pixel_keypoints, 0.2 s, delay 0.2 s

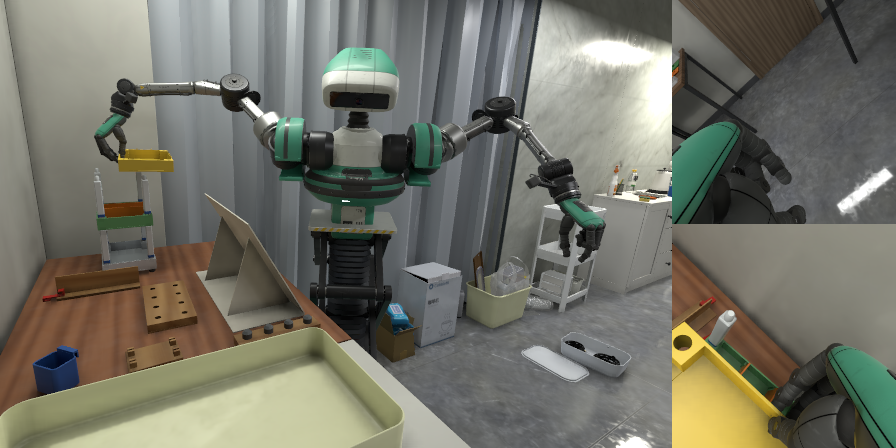R -698 -212 1179, 17 89 41, -77 38 -51, 0, tips 15 41 124, 21 54 125, 1 51 124, -13 48 121, -28 51 110. L 590 76 905, -5 97 25, -41 -25 88, 11, tips 15 -28 124, 16 -65 125, 6 -43 74, -10 -41 66, -21 -39 60. Base. Camera 479, 4 -97 -25

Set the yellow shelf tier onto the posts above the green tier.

R254346486276399488267404483t501538477i498476488m503489494r501496498l500500500 L746474500729540504744548496i500500500m500500500r500500500l500500500 B500500500
